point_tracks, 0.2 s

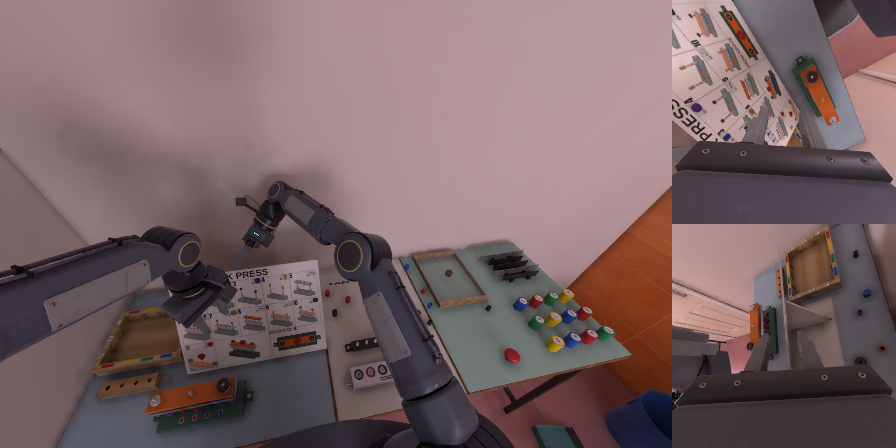R -276 103 687, -58 81 5, -15 -17 97, 36. L -271 213 539, 0 77 64, -44 57 -69, 40. Base. Camera 812, 0 -77 -64
0: (261.8, 225.1, 0.681)
1: (235.6, 262.5, 0.660)
2: (240.3, 256.4, 0.714)
10: (193.5, 285.9, 0.463)
11: (202.6, 330.2, 0.519)
12: (223.7, 307.3, 0.560)
base: (0.000, 0.000, 0.000)

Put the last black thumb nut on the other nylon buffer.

0: (261.7, 225.6, 0.683)
1: (235.4, 262.9, 0.662)
2: (240.1, 256.7, 0.716)
10: (193.7, 285.9, 0.463)
11: (202.6, 330.2, 0.518)
12: (223.9, 307.2, 0.561)
